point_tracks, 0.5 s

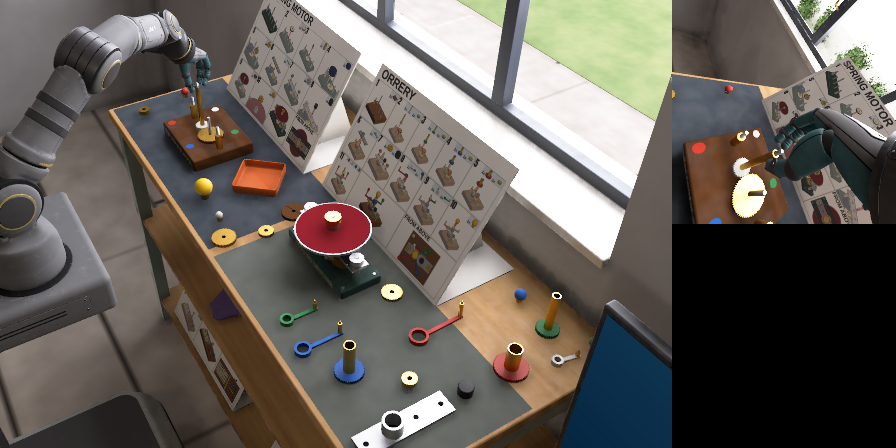R -318 -319 1710, 0 75 67, 46 -59 66, 24, tips 13 21 104, 20 58 105, 6 58 106. Base. Camera 1043, 0 -75 -66
0: (189.3, 35.3, 1.630)
1: (190.3, 87.9, 1.696)
2: (201.6, 78.8, 1.725)
3: (0.013, 0.021, 0.104)
4: (0.020, 0.058, 0.105)
5: (0.006, 0.058, 0.106)
base: (0.000, 0.000, 0.000)

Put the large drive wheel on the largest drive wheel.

0: (189.8, 36.1, 1.572)
1: (184.9, 94.2, 1.626)
2: (208.3, 77.6, 1.678)
3: (0.013, 0.003, 0.104)
4: (0.020, 0.076, 0.105)
5: (0.006, 0.076, 0.106)
base: (0.000, 0.000, 0.001)
